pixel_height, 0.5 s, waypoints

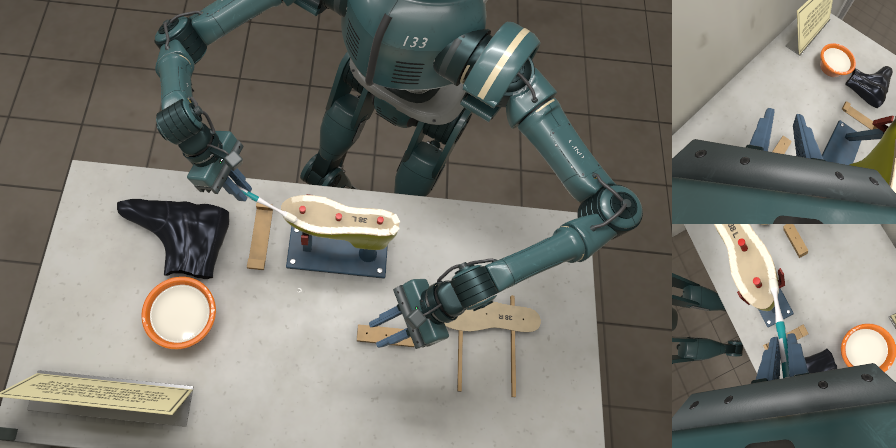R -143 1073 488, 43 87 -22, -37 -5 -93, 12. L 124 1083 213, -66 71 -22, -32 -1 95, 28. Base. Camera 1346, 4 93 37, 100 -4 0

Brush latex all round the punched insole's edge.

R231178273501500501488 L380331262 B500500500
